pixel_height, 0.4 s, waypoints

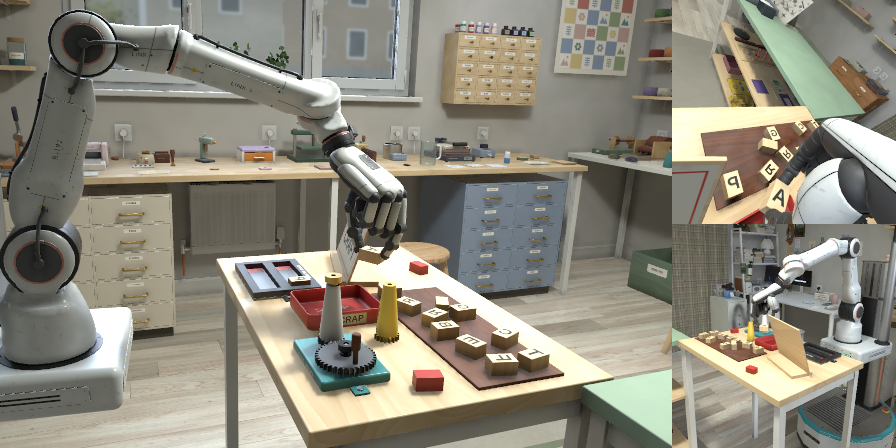R 81 310 1084, -4 100 2, 85 5 -52, 20, tips 21 39 176, 21 96 178, 9 64 89, -14 60 80, -31 59 72. Camera 435, 1 24 97, 100 -3 0

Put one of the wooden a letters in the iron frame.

R326239125503443505485t502525492i504474492m500500500r500501500l501500500
